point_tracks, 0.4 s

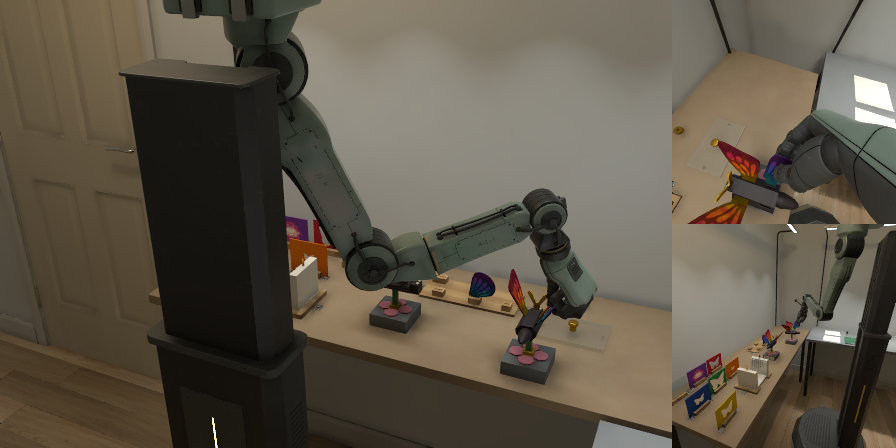R 465 168 1549, -15 57 81, 77 58 -27, 0, tips 19 49 148, 30 65 149, 8 65 149, -14 51 67. Base. Camera 1015, -4 -91 -42
0: (579.1, 272.9, 1.452)
1: (551.4, 299.5, 1.551)
2: (559.4, 305.3, 1.546)
3: (0.019, 0.049, 0.148)
4: (0.030, 0.065, 0.149)
5: (0.008, 0.065, 0.149)
6: (-0.014, 0.051, 0.067)
base: (0.000, 0.000, 0.000)

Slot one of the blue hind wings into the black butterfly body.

0: (579.1, 274.8, 1.452)
1: (550.1, 300.2, 1.552)
2: (558.1, 306.0, 1.547)
3: (0.021, 0.073, 0.138)
4: (0.028, 0.053, 0.144)
5: (0.007, 0.053, 0.143)
6: (-0.014, 0.052, 0.068)
